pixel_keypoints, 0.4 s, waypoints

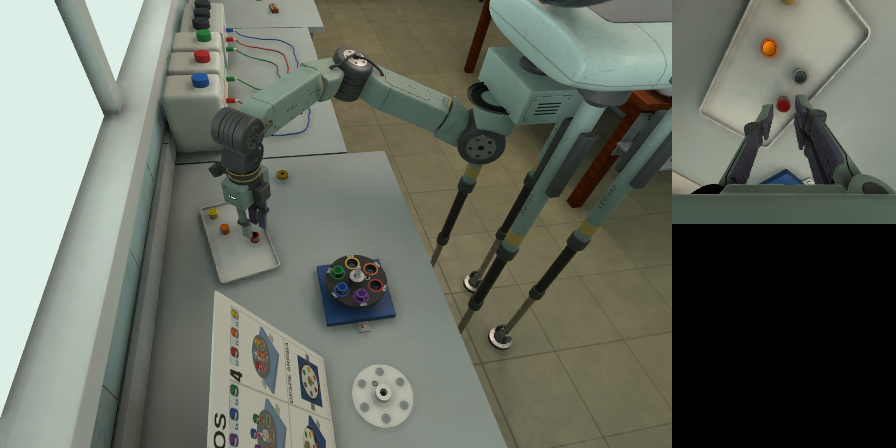R -182 2 877, -5 66 75, 49 -63 60, 28. Base. Camera 1541, 6 -66 -75

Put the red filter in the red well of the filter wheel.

R412454521411522519424502519 B500500500
